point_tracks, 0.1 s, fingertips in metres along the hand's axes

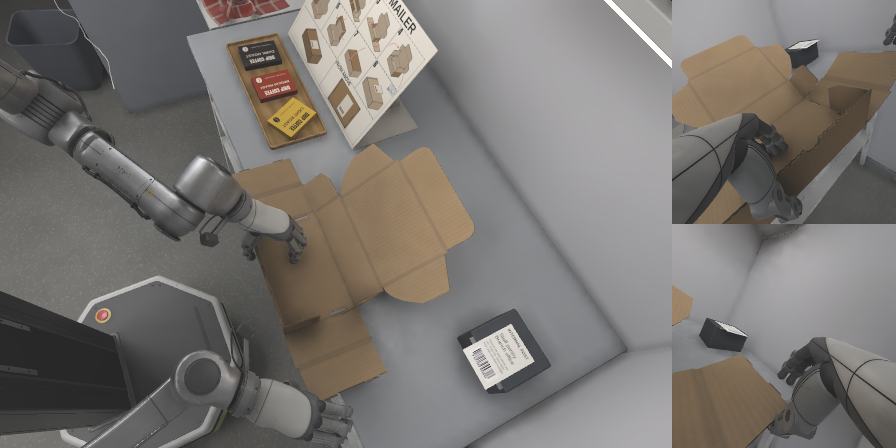R -11 316 694, 50 40 77, 78 18 -60, 51, tips 13 16 134, 25 83 136, 6 83 136, -11 84 131. L -132 67 839, -12 61 78, -99 3 -17, 69, tips 12 -8 134, 25 -93 136, 7 -92 134, -11 -93 130. Base. Camera 1622, 10 -41 -90
0: (287.4, 402.2, 0.602)
1: (313.2, 396.9, 0.716)
2: (344.9, 415.5, 0.673)
3 thumb: (0.013, 0.016, 0.134)
4 index: (0.025, 0.083, 0.136)
5 middle: (0.006, 0.083, 0.136)
6 ring: (-0.011, 0.084, 0.131)
10: (271.1, 219.7, 0.745)
11: (249.9, 256.2, 0.831)
12: (292.8, 254.5, 0.846)
13 thumb: (0.012, -0.008, 0.134)
14 index: (0.025, -0.093, 0.136)
15 middle: (0.007, -0.092, 0.134)
16 ring: (-0.011, -0.093, 0.130)
base: (0.000, 0.000, 0.000)

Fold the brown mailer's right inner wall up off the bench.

0: (292.6, 394.1, 0.566)
1: (313.8, 386.3, 0.683)
2: (347.0, 405.2, 0.647)
3 thumb: (0.014, 0.019, 0.133)
5 middle: (0.006, 0.083, 0.135)
10: (271.4, 221.8, 0.757)
11: (248.1, 258.0, 0.840)
12: (290.1, 256.8, 0.858)
15 middle: (0.006, -0.091, 0.136)
16 ring: (-0.011, -0.088, 0.131)
